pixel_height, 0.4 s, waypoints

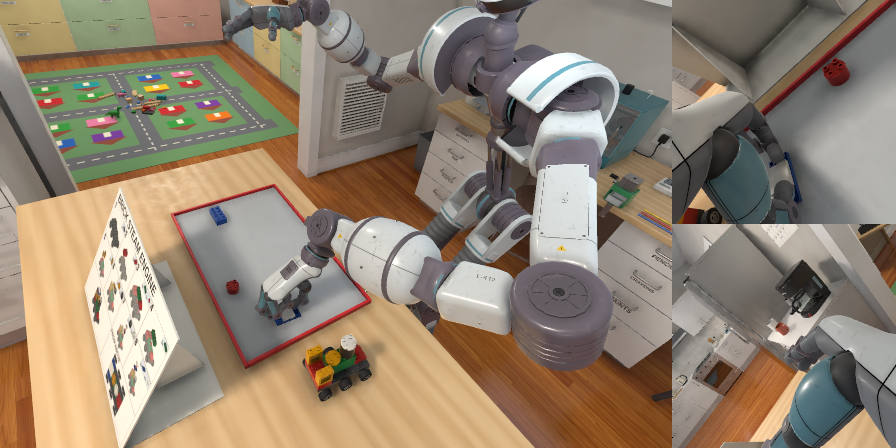R -217 326 1140, -26 25 -93, -95 8 29, 119, tips 21 -14 152, 30 130 154, 6 130 155. L -46 766 502, 8 99 -11, 85 -1 53, 13, tips 24 -34 134, 26 -80 135, 9 -56 79. Base. Camera 783, 7 67 74, 99 -10 0

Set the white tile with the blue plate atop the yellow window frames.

R249033457t500500500 L285315004500500500487t503479491i504519491m500500499 B500500500
